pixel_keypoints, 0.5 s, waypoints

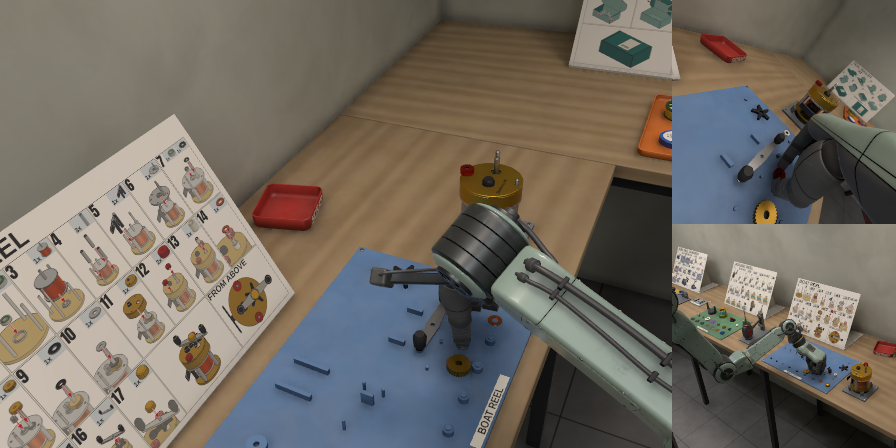R 163 130 837, 8 79 61, 24 -61 76, 6, tips 18 37 149, 22 71 150, 8 53 78, -13 51 69. Base. Camera 635, -8 -80 -60

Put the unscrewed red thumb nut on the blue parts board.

R628544501624659503626641499t500500500i500501500m500500501r500500501 B500500500
